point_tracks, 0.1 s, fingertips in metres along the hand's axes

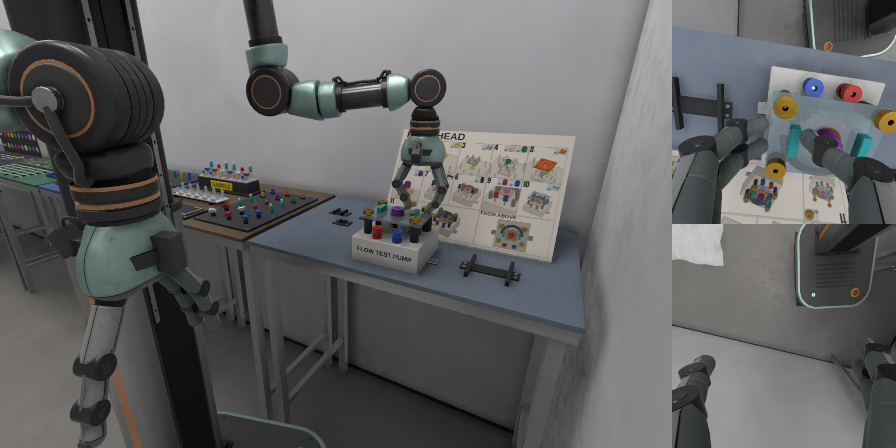R -168 129 337, 1 93 35, 23 -35 91, 126, tips 0 -75 146, 12 74 147, -12 74 147. L 181 -44 771, 1 93 36, -90 -14 41, 29, tips 0 24 145, 12 -23 147, -12 -22 146. Base. Camera 374, -2 -94 -35
0: (130.1, 243.6, 0.294)
1: (92.0, 425.8, 0.270)
2: (202.0, 314.4, 0.403)
3 thumb: (0.000, -0.075, 0.146)
4 index: (0.012, 0.074, 0.147)
5 middle: (-0.012, 0.074, 0.147)
10: (422.1, 147.2, 0.728)
11: (407.0, 201.6, 0.781)
12: (429.4, 204.3, 0.761)
13 thumb: (0.000, 0.024, 0.145)
14 index: (0.012, -0.023, 0.147)
15 middle: (-0.012, -0.022, 0.146)
base: (0.000, 0.000, 0.000)

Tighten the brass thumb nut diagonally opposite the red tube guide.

0: (130.5, 243.3, 0.294)
1: (92.4, 425.4, 0.271)
2: (202.2, 314.2, 0.403)
10: (426.5, 145.2, 0.750)
11: (411.2, 198.7, 0.800)
12: (433.6, 200.4, 0.786)
14 index: (0.012, -0.022, 0.147)
15 middle: (-0.012, -0.023, 0.146)
